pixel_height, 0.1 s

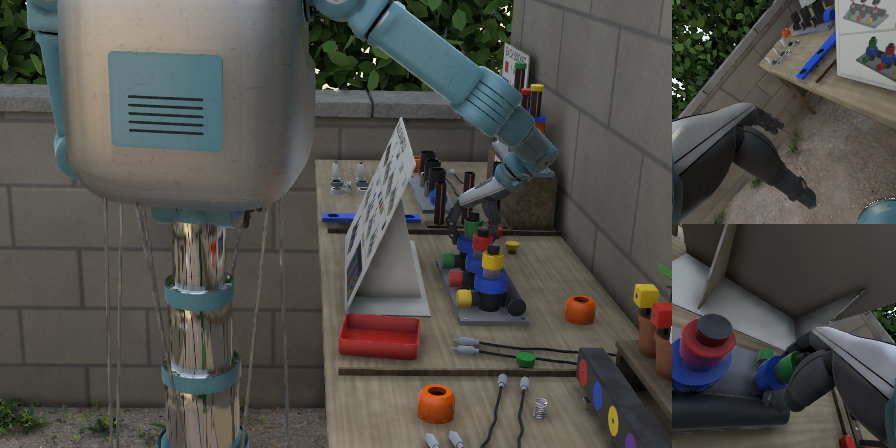R 292 598 1766, 0 100 0, -91 0 42, 50, tips 16 16 124, 21 81 125, 4 80 125. L -163 575 1837, 0 100 0, -12 0 -99, 96, tips 15 12 123, 21 -106 124, 4 -106 125. Base. Camera 670, 1 31 95, 100 -2 0

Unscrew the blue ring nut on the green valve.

R472239072500443500485t502535490i500474495m501486498 L250213094 B500500500
